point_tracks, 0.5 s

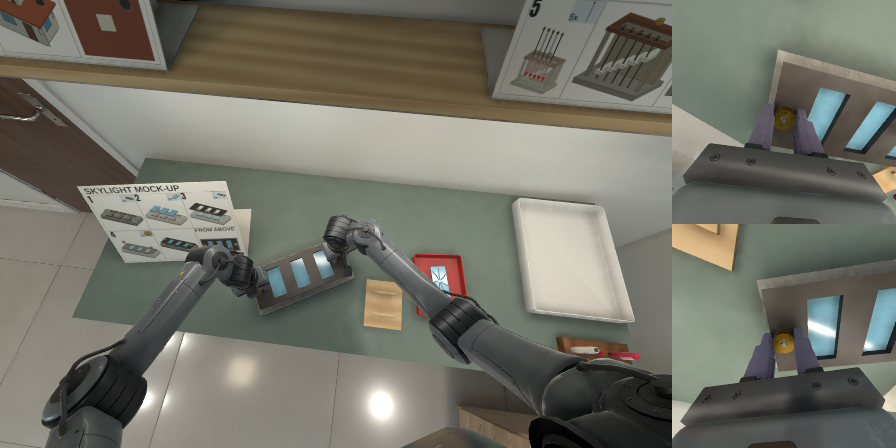R 9 104 934, 0 40 92, -91 39 -17, 29. L -241 197 894, 0 39 92, 91 -39 16, 29. Base. Camera 975, 0 -40 -92
0: (338.0, 242.5, 0.824)
1: (344.6, 251.9, 0.938)
2: (330.9, 258.1, 0.930)
10: (246.2, 278.1, 0.783)
11: (264.7, 283.1, 0.898)
12: (249.7, 289.8, 0.890)
base: (0.000, 0.000, 0.000)

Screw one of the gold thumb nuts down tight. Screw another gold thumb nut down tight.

0: (338.0, 242.5, 0.824)
1: (346.4, 251.2, 0.939)
2: (329.0, 258.8, 0.929)
10: (246.2, 277.6, 0.784)
11: (267.0, 282.1, 0.899)
12: (247.4, 290.8, 0.888)
